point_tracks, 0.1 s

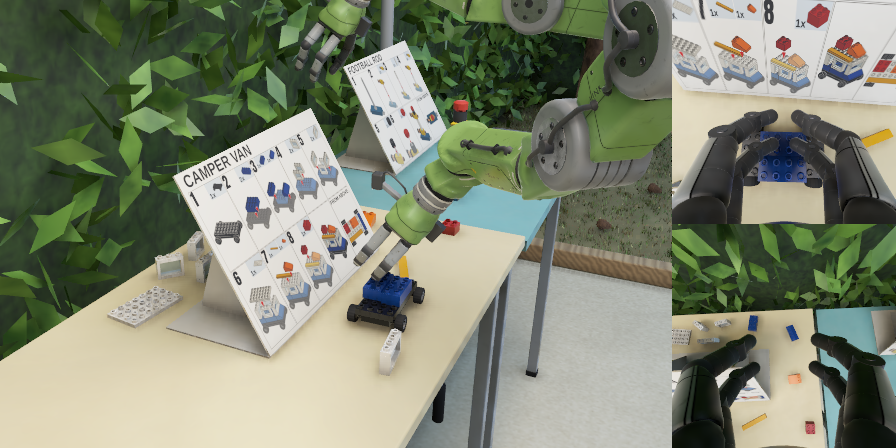R -36 -306 1434, -45 70 56, 46 -36 81, 60, tips 18 -38 146, 18 38 146, -18 38 146, -18 -38 147. L 59 63 1208, -54 66 53, 39 -36 85, 14, tips 18 15 147, 18 -15 146, -18 -13 145, -18 15 146. Base. Camera 629, 0 -92 -40
0: (344.6, 12.1, 1.367)
1: (306.3, 69.0, 1.402)
2: (326.2, 61.4, 1.467)
3: (0.018, -0.038, 0.146)
4: (0.018, 0.038, 0.146)
5: (-0.018, 0.038, 0.146)
6: (-0.018, -0.038, 0.147)
10: (414.8, 212.8, 1.145)
11: (374.7, 257.6, 1.222)
12: (367.6, 266.1, 1.194)
13: (0.018, 0.015, 0.147)
14: (0.018, -0.015, 0.146)
15: (-0.018, -0.013, 0.145)
16: (-0.018, 0.015, 0.146)
base: (0.000, 0.000, 0.000)

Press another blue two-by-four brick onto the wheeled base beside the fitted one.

0: (344.6, 12.1, 1.367)
1: (306.3, 69.1, 1.402)
2: (326.2, 61.4, 1.467)
10: (414.8, 218.0, 1.148)
11: (375.0, 262.1, 1.226)
12: (367.4, 271.1, 1.196)
13: (0.018, 0.016, 0.147)
14: (0.018, -0.016, 0.147)
15: (-0.018, -0.016, 0.146)
16: (-0.018, 0.016, 0.146)
